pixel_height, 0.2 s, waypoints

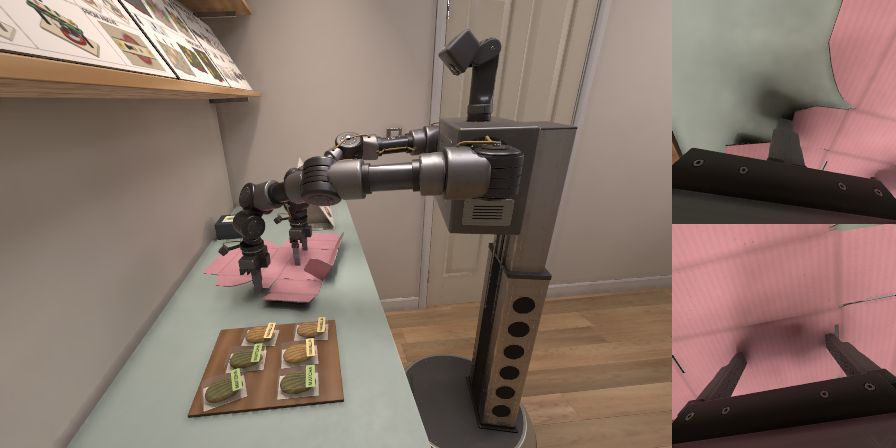R -156 537 1046, -1 100 0, 13 0 99, 110. L -266 530 824, -1 100 -1, 15 1 99, 0. Base. Camera 552, -2 37 93, 100 5 0

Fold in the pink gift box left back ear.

R301256004500499499501 L258276050513500498500 B500500500
